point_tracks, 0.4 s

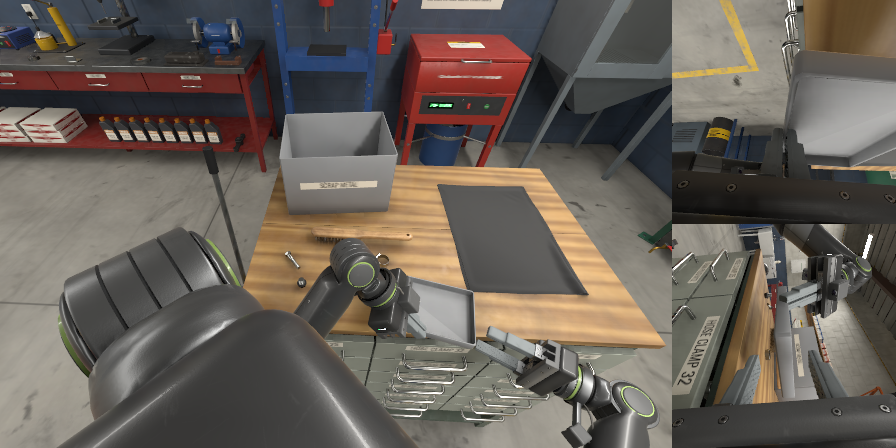R 287 221 553, -86 -37 36, 0 -69 -72, 52. L 156 200 556, 62 66 43, 28 -69 66, 3. Camera 1619, 0 -69 -73
0: (559.3, 375.8, 0.510)
1: (480.5, 347.4, 0.579)
2: (494.8, 332.0, 0.527)
10: (383.0, 293.6, 0.504)
11: (418.1, 323.3, 0.563)
12: (416.9, 334.4, 0.549)

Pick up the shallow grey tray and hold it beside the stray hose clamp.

0: (558.6, 376.5, 0.508)
1: (479.7, 348.0, 0.578)
2: (493.9, 332.7, 0.525)
10: (381.7, 294.0, 0.504)
11: (417.2, 323.9, 0.562)
12: (416.2, 333.8, 0.549)
